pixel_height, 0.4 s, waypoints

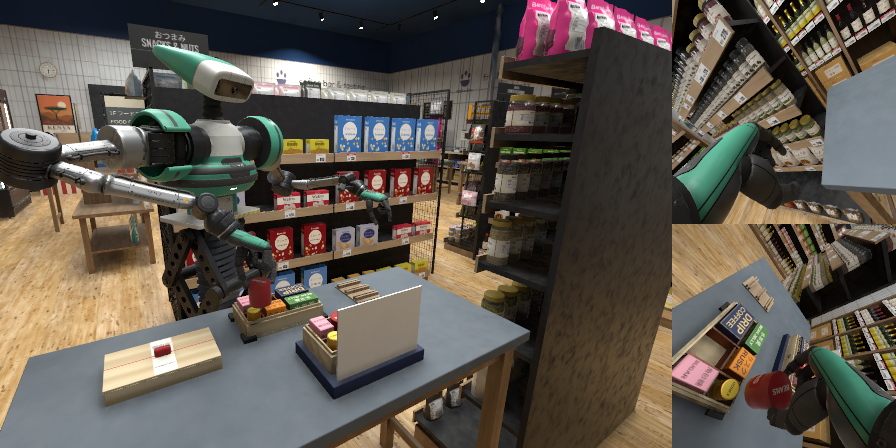R -186 359 783, 15 95 -29, 91 -2 41, 31, tips 16 16 124, 15 79 125, 7 44 63, -10 42 56, -22 42 51. L 188 332 1308, 31 94 -16, -82 35 46, 27, tips 15 -18 125, 15 -76 126, 6 -43 74, -10 -40 66, -21 -39 59. Base. Camera 518, 0 26 97, 100 -1 0

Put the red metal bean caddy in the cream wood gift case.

R258272159499443500485t502523495i503476495m500500500r500500500l501500500 L382219186500500500501t500500500i500501500m500500500r500500500l500500500 B500500500
